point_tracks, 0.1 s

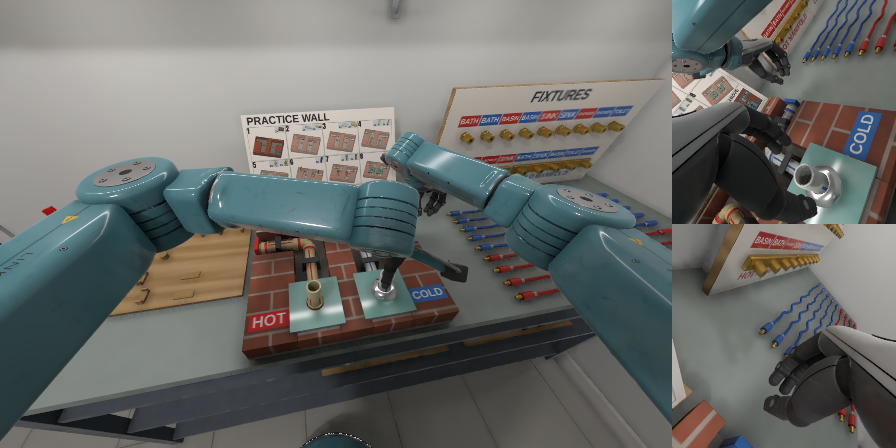R 251 -36 638, 3 74 67, 96 -21 19, 11, tips 16 34 124, 24 60 125, 7 60 125. L 104 80 432, 3 75 66, -33 63 -70, 64, tips 15 -7 124, 24 -86 126, 6 -87 126. Base. Head 0 43. Camera 507, 0 -73 -68
0: (434.5, 172.8, 0.557)
1: (418.1, 211.4, 0.635)
2: (427.9, 209.3, 0.641)
3: (0.016, 0.034, 0.124)
4: (0.024, 0.060, 0.125)
5: (0.007, 0.060, 0.125)
10: (398.8, 216.8, 0.353)
11: (384.9, 282.4, 0.403)
12: (392.1, 249.1, 0.462)
13: (0.015, -0.007, 0.124)
14: (0.024, -0.086, 0.126)
15: (0.006, -0.087, 0.126)
base: (0.000, 0.000, 0.000)
head: (-0.002, 0.751)

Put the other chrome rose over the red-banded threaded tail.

4: (0.024, 0.060, 0.126)
10: (388.9, 216.0, 0.356)
11: (375.9, 281.5, 0.405)
12: (384.8, 248.1, 0.465)
14: (0.024, -0.087, 0.126)
